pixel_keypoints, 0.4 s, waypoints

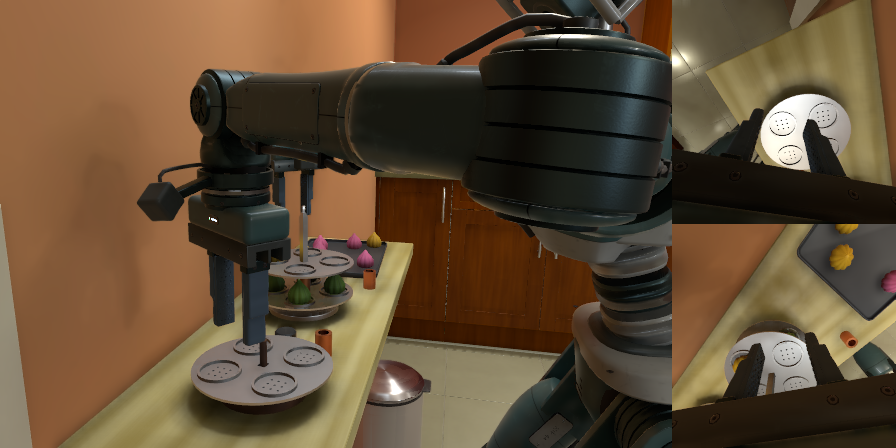R -78 -26 945, -1 98 20, 75 -13 65, 47. L -97 96 514, -2 97 22, -66 -18 73, 46. Base. Camera 1188, 1 -98 -21

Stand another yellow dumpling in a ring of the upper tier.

R477415624464504628492499614 B500500500
